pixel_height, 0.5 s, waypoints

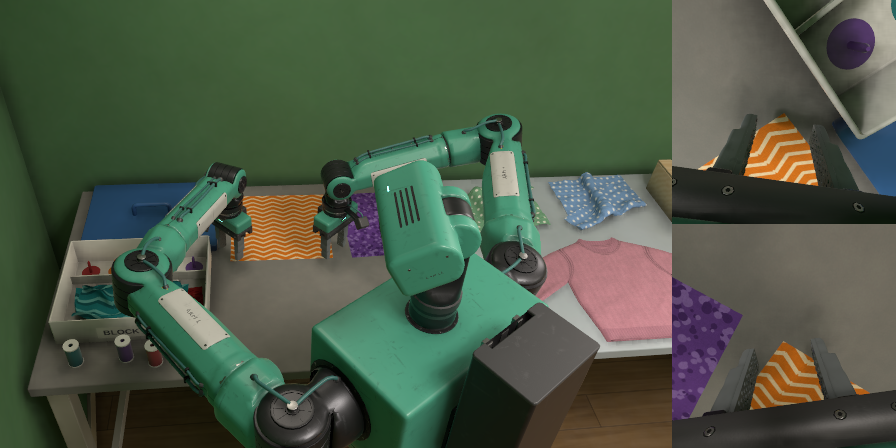R 48 1100 1178, 0 100 0, -65 0 -76, 49. L -202 1096 1156, -1 100 0, -77 -1 64, 49. Base. Camera 1136, 3 66 75, 100 -5 0

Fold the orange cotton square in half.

R331254011500499500500 L230256012 B500500500
